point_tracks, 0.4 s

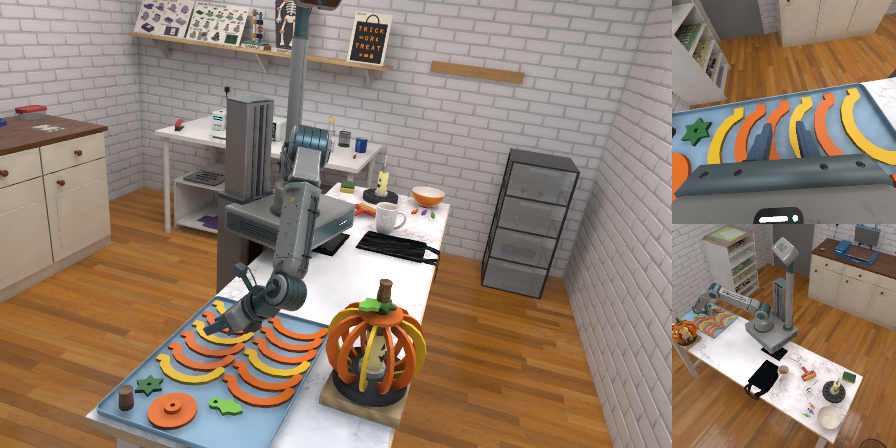R -279 233 1127, -78 41 48, 37 -31 87, 33. Base. Camera 738, 11 -92 -38
0: (250.4, 307.3, 1.070)
1: (207.2, 330.1, 1.104)
2: (220.7, 318.7, 1.150)
base: (0.000, 0.000, 0.000)

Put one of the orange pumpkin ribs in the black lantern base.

0: (240.6, 323.0, 1.061)
1: (196.7, 346.9, 1.090)
2: (209.7, 334.2, 1.138)
